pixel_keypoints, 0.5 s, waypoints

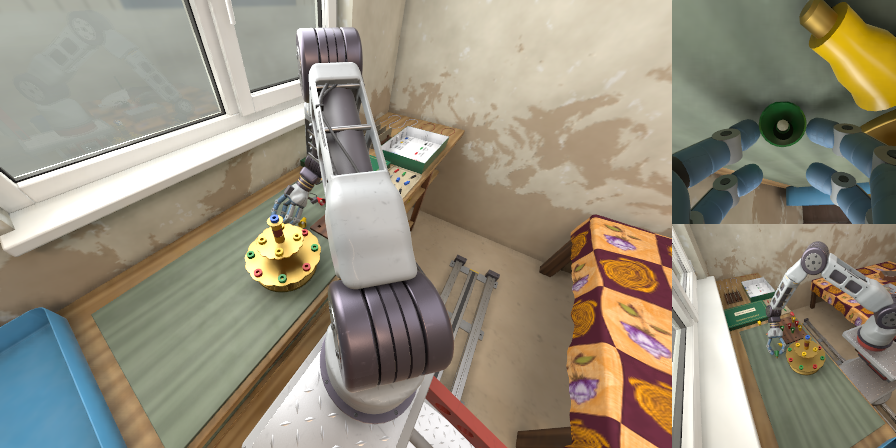R -203 -14 828, -59 77 24, 53 59 -61, 32, tips 19 -24 146, 18 24 147, -18 24 146, -18 -24 146. Base. Head -53 45. Camera 623, 0 -71 -71

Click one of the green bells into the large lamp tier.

R462456503443492494445498512t500521495i500472490m500472491r500528491 B500500500
